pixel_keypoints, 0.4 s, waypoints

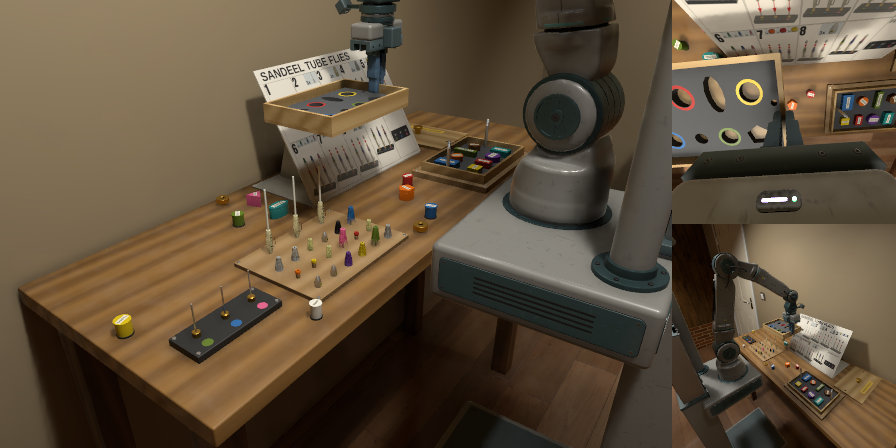R 80 -275 1068, 1 89 45, 62 -36 69, 6. Base. Camera 480, -3 -89 -46

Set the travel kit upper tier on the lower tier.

R602192575596282572600280568 B500500500
